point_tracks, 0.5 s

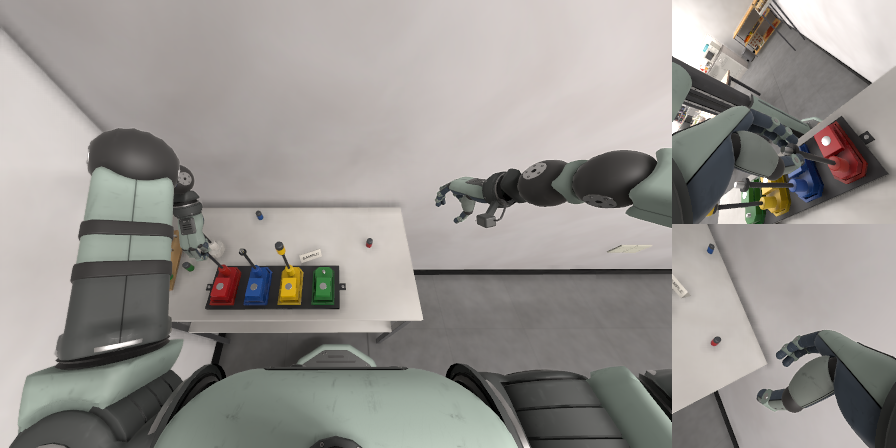R 270 -33 534, 0 56 83, -42 -76 50, 43, tips 13 11 104, 20 67 106, 6 67 105, -8 34 55. L -366 74 617, 0 56 83, -20 -81 55, 13, tips 13 -26 104, 20 -49 105, 5 -52 105, -8 -36 48. Base. Head 0 56. Camera 1557, 0 -56 -83
0: (474.5, 171.7, 0.435)
1: (457.5, 219.2, 0.518)
2: (439.6, 199.9, 0.550)
3: (0.013, 0.011, 0.104)
4: (0.020, 0.067, 0.106)
5: (0.006, 0.067, 0.105)
6: (-0.008, 0.034, 0.055)
10: (176.2, 226.2, 0.517)
11: (202.9, 244.8, 0.625)
12: (201.4, 255.3, 0.608)
13: (0.013, -0.026, 0.104)
14: (0.020, -0.049, 0.105)
15: (0.005, -0.052, 0.105)
16: (-0.008, -0.036, 0.048)
base: (0.000, 0.000, 0.000)
head: (-0.002, 0.978)

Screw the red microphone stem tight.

0: (475.5, 171.9, 0.434)
1: (458.3, 219.4, 0.518)
2: (440.2, 200.0, 0.550)
6: (-0.008, 0.034, 0.056)
10: (177.6, 225.8, 0.516)
11: (205.4, 246.8, 0.621)
12: (200.8, 253.0, 0.610)
13: (0.012, -0.033, 0.102)
14: (0.019, -0.045, 0.105)
15: (0.005, -0.050, 0.104)
